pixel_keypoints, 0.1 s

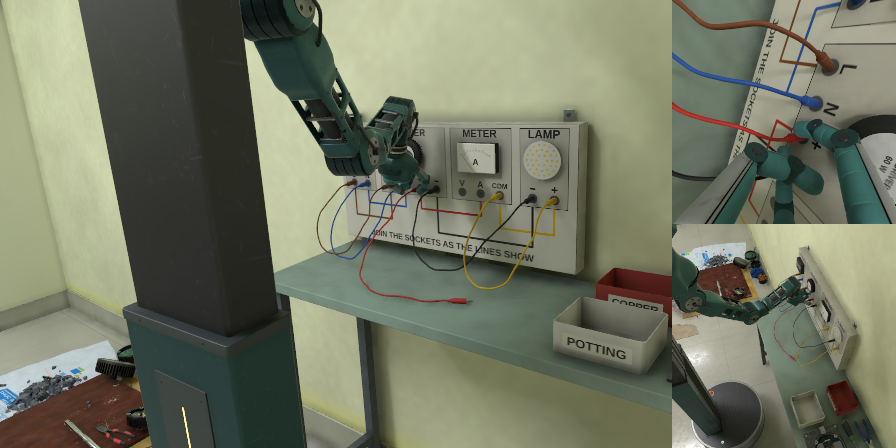R 191 -85 1456, 39 49 78, 57 -79 21, 32, tips 0 29 106, 19 11 153, -19 11 153. Base. Camera 1357, -9 -96 -26

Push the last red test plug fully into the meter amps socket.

R553405483563456484573435483t500500499i500500500m500500500
